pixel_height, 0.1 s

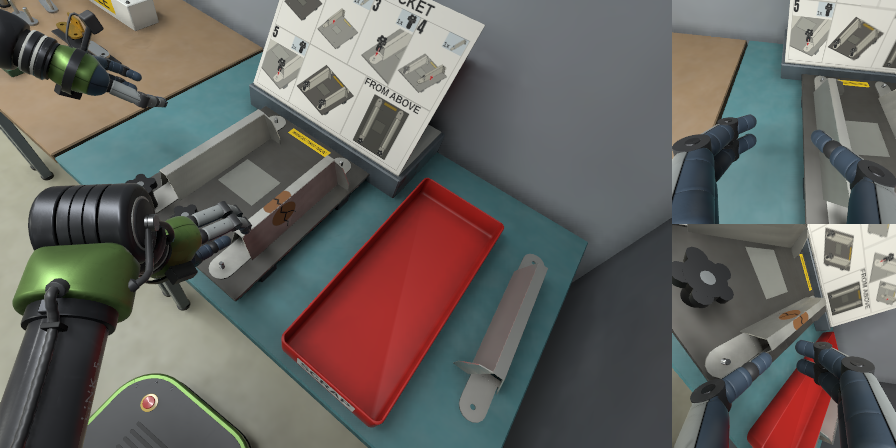R -105 475 297, 49 60 63, 57 -77 29, 26, tips 0 -22 145, 12 21 146, -12 21 146. L -293 436 560, 47 67 58, 78 0 -63, 59, tips 0 39 145, 12 -38 147, -12 -38 146. Base. Camera 568, 10 82 56, 99 -12 0

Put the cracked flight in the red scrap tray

R238233064503499497501t500500500i500500500m500500500 L143090132500500500501t500500500i500500500m500500500 B500500500
